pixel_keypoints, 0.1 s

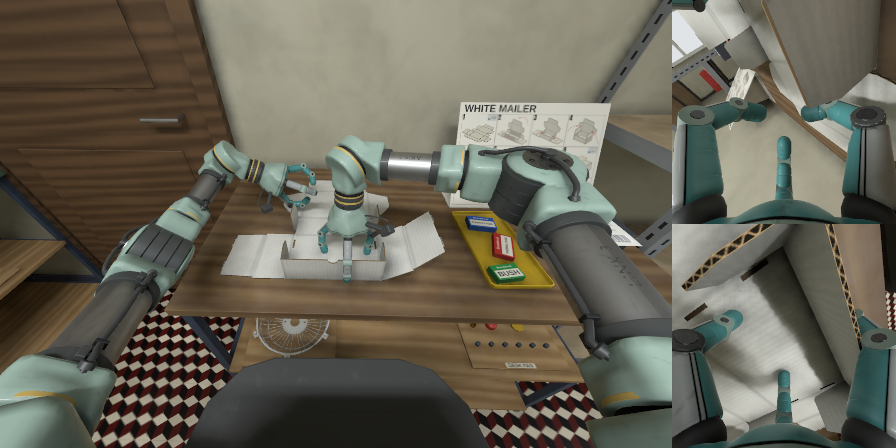R 25 81 589, -1 83 56, -88 26 -40, 105, tips 0 -59 146, 54 30 146, -53 31 146. L -62 -90 695, 88 27 39, -46 70 54, 42, tips 0 29 133, 25 -15 133, -25 -15 133. Base. Head 1 42. Camera 473, 0 -75 -67

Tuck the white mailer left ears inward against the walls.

R511493521530544513488566517t500499500i497499500m500500501 L437439515474471509481450516t500500500i500500500m500500500 B500500500
